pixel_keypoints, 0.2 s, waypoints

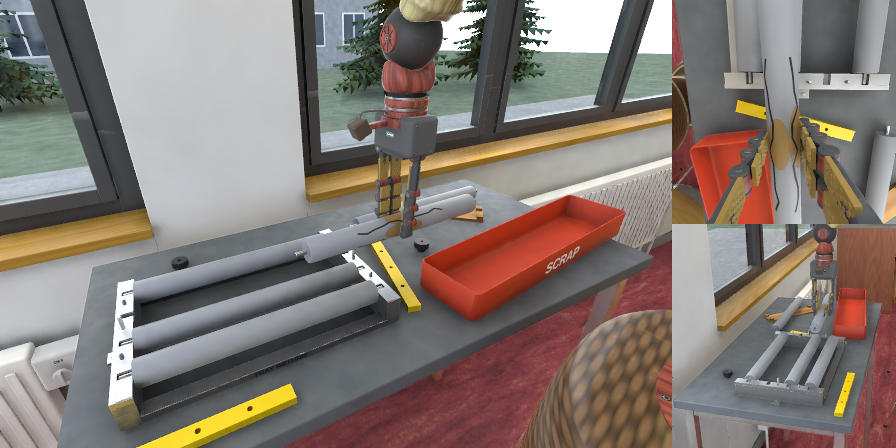R 105 -6 613, 1 89 46, -49 -40 77, 36. Camera 1254, -3 -89 -46

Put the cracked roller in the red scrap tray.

R603385520606494524586479512
